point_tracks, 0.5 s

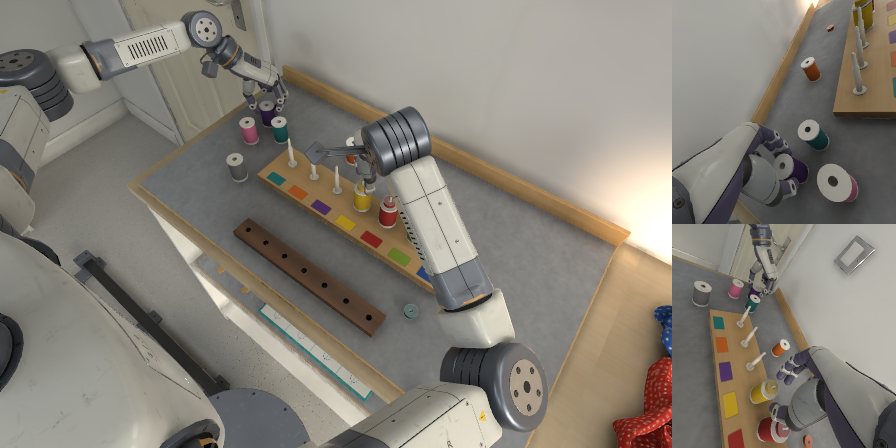R 56 -84 707, 3 54 84, -11 -83 54, 33, tips 15 23 125, 24 71 126, 7 71 126, -10 41 61, -22 39 56. L -168 -283 945, 1 57 82, -99 10 -5, 29, tips 15 -24 124, 24 -68 125, 7 -69 126, -10 -41 65, -21 -39 59. Camera 672, -2 -57 -82
0: (368.0, 128.2, 0.606)
1: (367.7, 188.6, 0.693)
2: (363.3, 166.1, 0.722)
3: (0.015, 0.023, 0.125)
4: (0.024, 0.071, 0.126)
5: (0.007, 0.071, 0.126)
6: (-0.010, 0.041, 0.061)
7: (-0.022, 0.039, 0.056)
10: (257.5, 62.7, 0.846)
11: (256.1, 108.1, 0.944)
12: (276.3, 106.5, 0.946)
13: (0.015, -0.024, 0.124)
14: (0.024, -0.068, 0.125)
15: (0.007, -0.069, 0.126)
16: (-0.010, -0.041, 0.065)
17: (-0.021, -0.039, 0.059)

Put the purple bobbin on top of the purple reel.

0: (388.3, 183.7, 0.557)
1: (385.5, 241.5, 0.643)
2: (379.4, 215.6, 0.671)
5: (0.006, 0.071, 0.126)
6: (-0.010, 0.041, 0.066)
7: (-0.021, 0.039, 0.059)
10: (260.1, 36.0, 0.762)
11: (261.9, 88.7, 0.860)
12: (276.9, 87.4, 0.861)
13: (0.016, -0.037, 0.122)
14: (0.022, -0.062, 0.124)
15: (0.006, -0.063, 0.124)
16: (-0.010, -0.041, 0.059)
17: (-0.020, -0.040, 0.054)
